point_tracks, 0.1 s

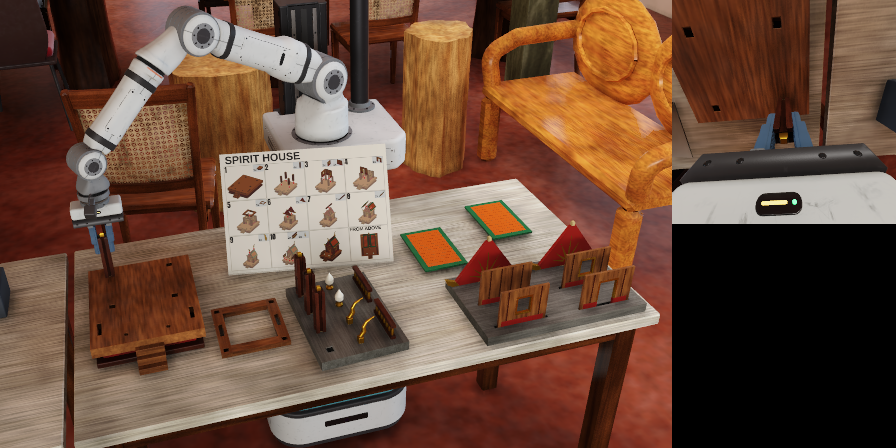R -542 54 1784, 2 86 52, -96 16 -23, 21. Base. Camera 1105, -2 -85 -52
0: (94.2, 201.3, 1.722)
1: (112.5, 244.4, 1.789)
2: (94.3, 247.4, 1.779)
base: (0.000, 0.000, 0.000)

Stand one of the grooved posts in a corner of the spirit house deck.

0: (94.2, 201.5, 1.722)
1: (115.5, 244.1, 1.791)
2: (91.1, 248.0, 1.778)
